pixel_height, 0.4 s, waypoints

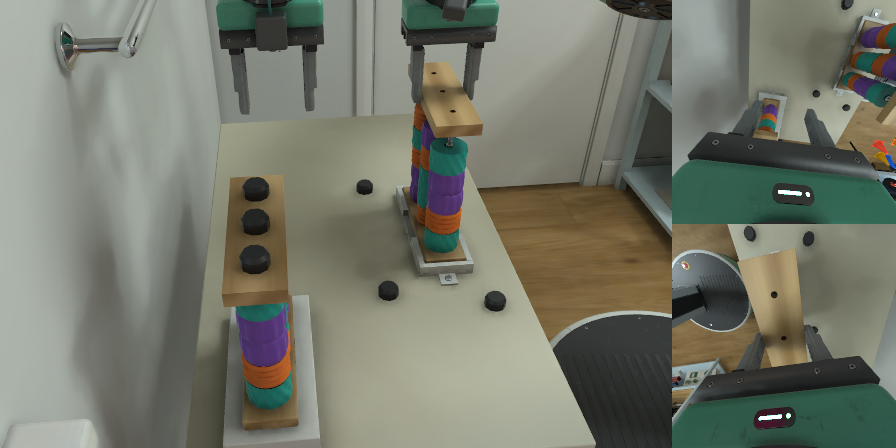R 135 385 814, 0 100 0, -100 0 -8, 58. L -74 345 712, 0 100 -1, 100 0 9, 64. Base. Camera 616, -1 59 80, 100 2 0

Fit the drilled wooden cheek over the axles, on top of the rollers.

R442096223500500500490 L276099271 B500500500
